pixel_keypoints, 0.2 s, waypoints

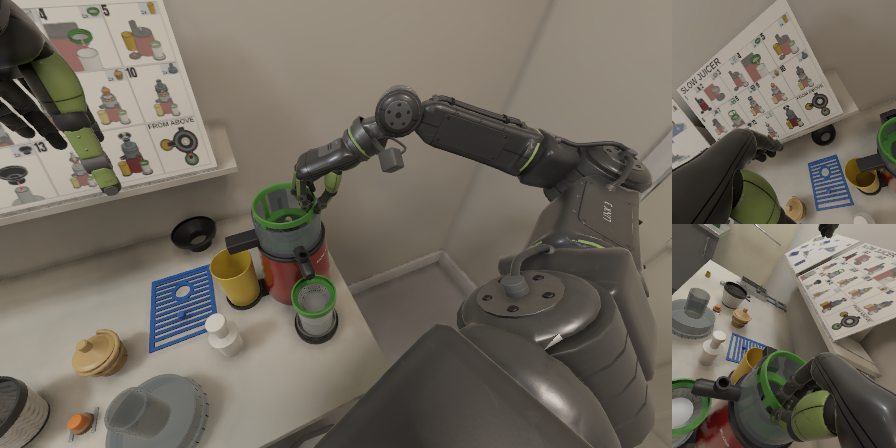R -43 -31 515, -17 71 69, -99 -11 -13, 0, tips 15 39 125, 20 56 126, 4 53 124, -13 54 122, -27 51 109. L -243 -70 277, 0 70 72, 64 55 -54, 96, tips 15 12 123, 21 -106 124, 4 -106 125, -13 -107 122, -28 -104 102. Base. Head -40 46. Camera 604, 0 -70 -72

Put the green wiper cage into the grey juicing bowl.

R485389500486476502467472498t499488499i500510499m500511500r500511500l499515500 L156172501273435501252364501 B500499500 E502497
